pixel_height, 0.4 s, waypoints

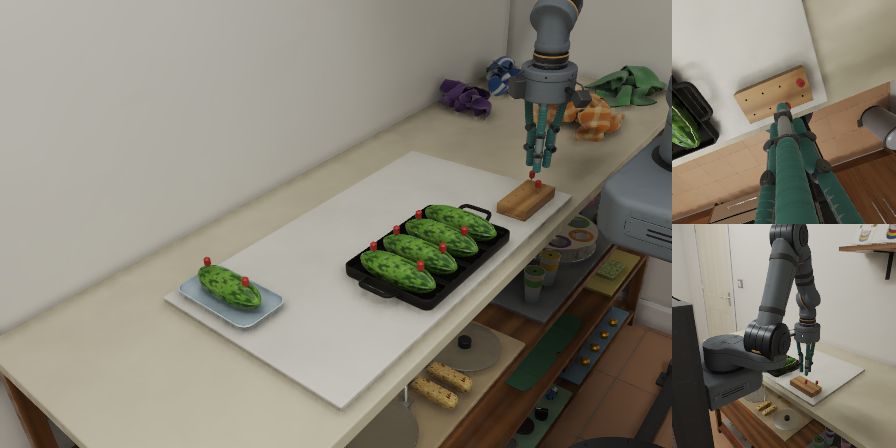R 375 560 1157, -1 100 1, 36 0 93, 21. Base. Camera 671, -3 51 86, 100 6 0

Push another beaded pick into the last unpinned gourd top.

R540167094500500499500 B500501500
